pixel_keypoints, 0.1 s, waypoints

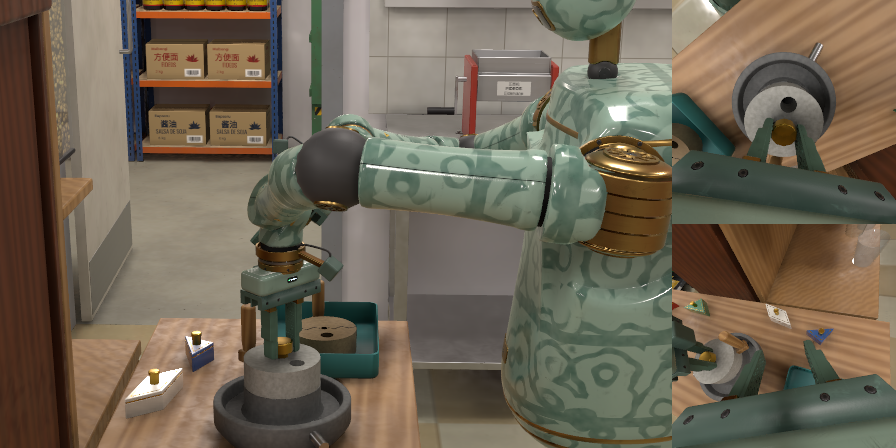R -109 33 1710, -63 77 -7, -42 -26 87, 54. L -77 174 1552, 0 96 28, -72 19 -67, 30. Base. Camera 740, 0 -96 -28

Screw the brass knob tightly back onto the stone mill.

R478441500439540500422520500 L444560501435686501455674499 B500500500
